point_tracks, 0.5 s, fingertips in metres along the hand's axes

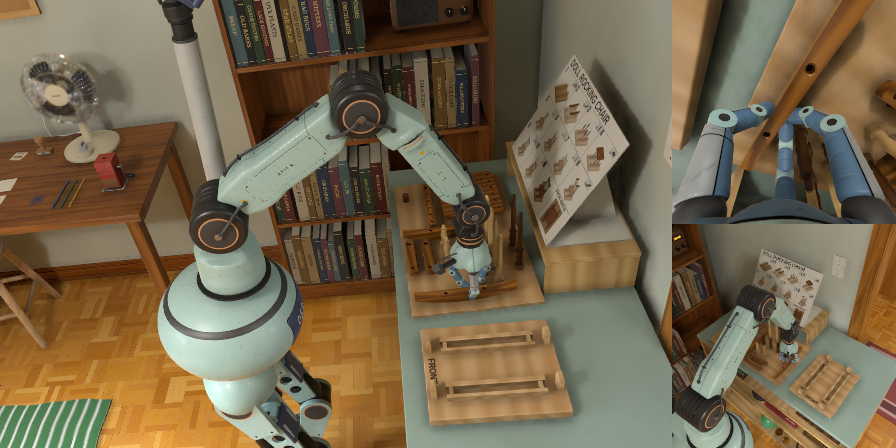R 320 150 1538, 14 76 63, -1 -64 77, 14, tips 0 -21 147, 7 8 145, -9 8 144. Base. Camera 1165, -15 -76 -63
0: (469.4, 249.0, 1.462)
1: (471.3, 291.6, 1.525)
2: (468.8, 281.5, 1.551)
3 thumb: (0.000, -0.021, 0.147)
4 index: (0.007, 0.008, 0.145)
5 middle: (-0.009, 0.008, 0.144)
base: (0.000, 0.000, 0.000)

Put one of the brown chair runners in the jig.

0: (470.2, 240.6, 1.431)
1: (471.5, 282.3, 1.499)
2: (470.0, 276.2, 1.515)
3 thumb: (0.000, -0.007, 0.141)
4 index: (-0.002, -0.001, 0.138)
5 middle: (-0.001, 0.001, 0.139)
